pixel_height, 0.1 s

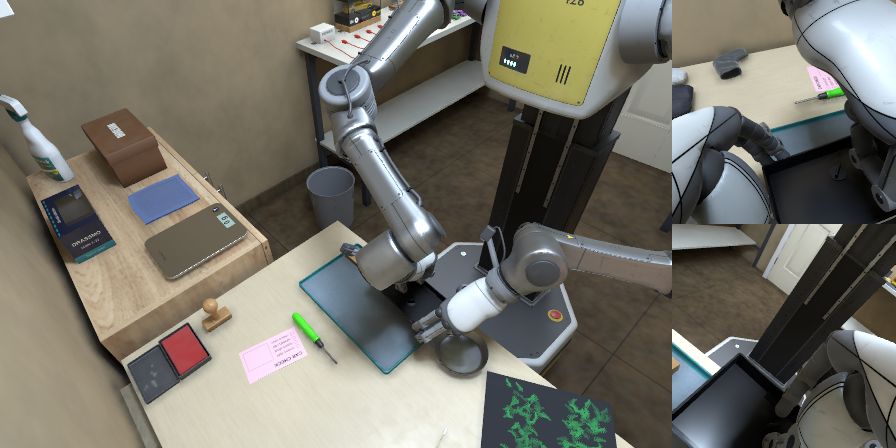R 95 708 534, -1 100 7, 68 -5 74, 8, tips 16 34 134, 17 68 135, 7 47 80, -11 44 71. L 143 718 456, -26 89 38, 77 -4 63, 82, tips 11 -2 134, 26 -100 135, 7 -100 135, -11 -47 60. Base. Camera 777, -6 70 71, 100 8 0

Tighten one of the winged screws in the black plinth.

R407282068500531502494t501505500i500495500m500500500r500500499 L436314059500500500485t502469498i499516501m500515499r500501500 B500500500
